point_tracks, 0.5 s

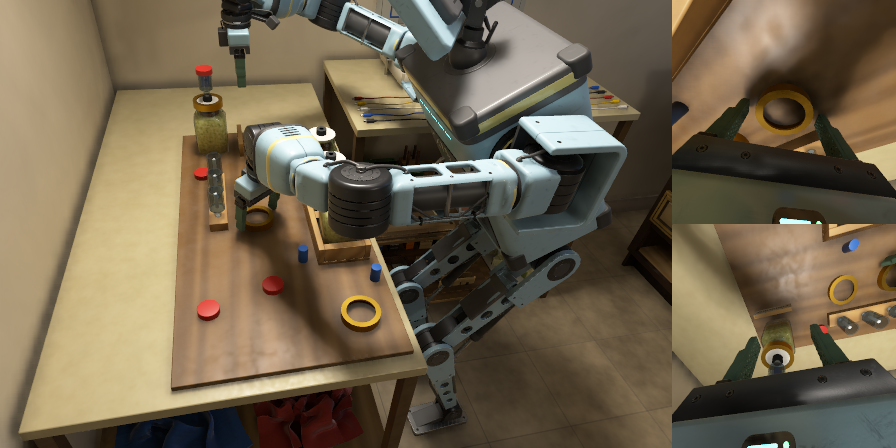R -237 -368 1202, -6 77 64, 21 63 -75, 70. L -180 -22 1106, -20 68 70, -61 48 -63, 92. Base. Camera 735, 5 -77 -64
0: (236.2, 24.7, 1.125)
1: (238.5, 67.4, 1.235)
2: (240.8, 82.1, 1.168)
10: (260.8, 173.6, 1.021)
11: (238.2, 225.0, 1.071)
12: (273.0, 202.2, 1.141)
base: (0.000, 0.000, 0.000)

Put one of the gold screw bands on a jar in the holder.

0: (236.3, 24.6, 1.125)
1: (238.6, 67.3, 1.235)
2: (240.9, 82.0, 1.168)
10: (260.9, 175.5, 1.026)
11: (243.6, 223.5, 1.084)
12: (268.6, 207.1, 1.135)
